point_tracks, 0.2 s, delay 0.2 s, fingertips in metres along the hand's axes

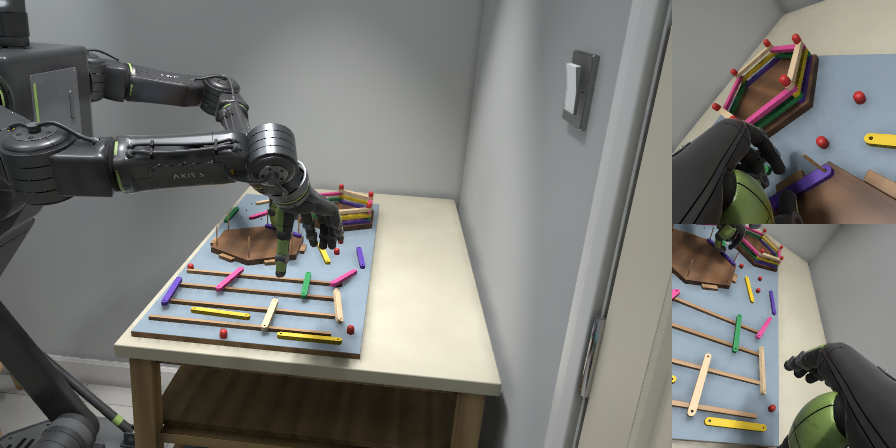R -57 49 987, -3 92 40, 44 -35 83, 96, tips 15 -12 123, 21 106 124, 4 106 125, -13 107 122, -28 104 102. L -120 5 1498, -1 91 40, -56 33 -76, 9, tips 18 -30 106, 18 -63 108, 6 -44 68, -10 -41 62, -21 -40 56. Base. Camera 557, 5 -94 -34
0: (299.1, 182.2, 0.940)
1: (280.2, 268.4, 0.939)
2: (315.9, 240.1, 1.036)
3 thumb: (0.015, -0.012, 0.123)
4 index: (0.021, 0.106, 0.124)
5 middle: (0.004, 0.106, 0.125)
6 ring: (-0.013, 0.107, 0.122)
7 little: (-0.028, 0.104, 0.102)
10: (283.9, 178.2, 1.449)
11: (281.5, 227.2, 1.487)
12: (288.9, 223.2, 1.509)
13 thumb: (0.018, -0.030, 0.106)
14 index: (0.018, -0.063, 0.108)
15 middle: (0.006, -0.044, 0.068)
16 ring: (-0.010, -0.041, 0.062)
17 little: (-0.021, -0.040, 0.056)
base: (0.000, 0.000, 0.000)

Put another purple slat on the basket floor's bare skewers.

0: (299.0, 182.1, 0.940)
1: (280.1, 268.3, 0.940)
2: (315.8, 240.0, 1.036)
10: (294.6, 161.2, 1.421)
11: (291.3, 211.6, 1.458)
12: (299.8, 208.3, 1.478)
13 thumb: (0.018, -0.031, 0.106)
14 index: (0.018, -0.064, 0.107)
15 middle: (0.006, -0.043, 0.074)
16 ring: (-0.010, -0.041, 0.064)
17 little: (-0.021, -0.039, 0.059)
